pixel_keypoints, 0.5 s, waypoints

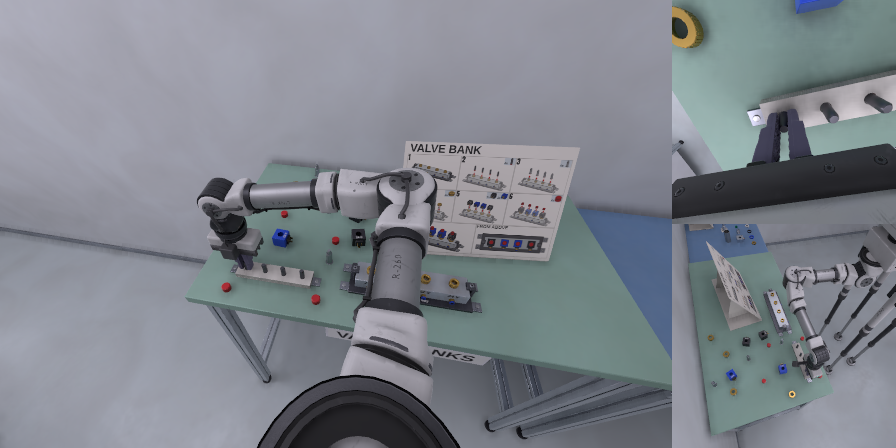R -234 104 704, 0 69 72, 98 13 -13, 11. Base. Camera 613, 0 -69 -72

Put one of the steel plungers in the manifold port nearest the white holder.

R405490440413541447422542448
